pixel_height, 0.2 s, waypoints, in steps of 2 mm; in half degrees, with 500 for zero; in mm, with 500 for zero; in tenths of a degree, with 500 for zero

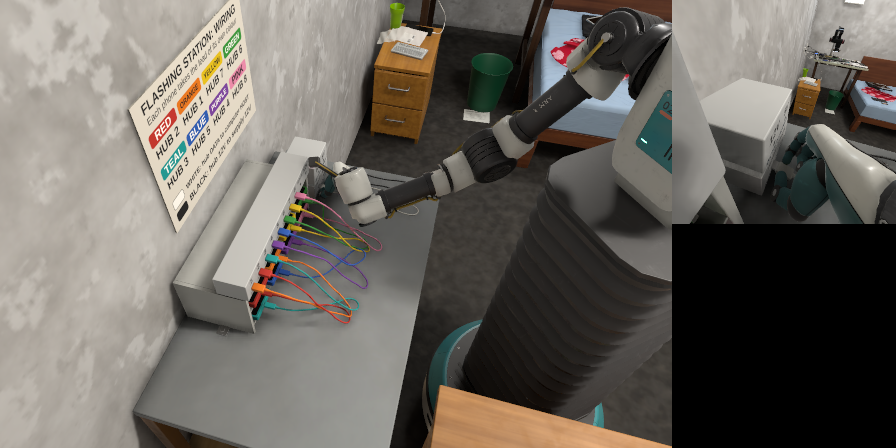R -31 956 943, -46 87 19, 29 -6 95, 4, tips 19 32 107, 18 58 108, 7 45 62, -10 43 56, -22 42 50. Base. Camera 1768, 0 76 65, 100 0 0

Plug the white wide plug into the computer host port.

R324188406500500500496t502519489i503484490m500500500r500500500l501500500 B500500500
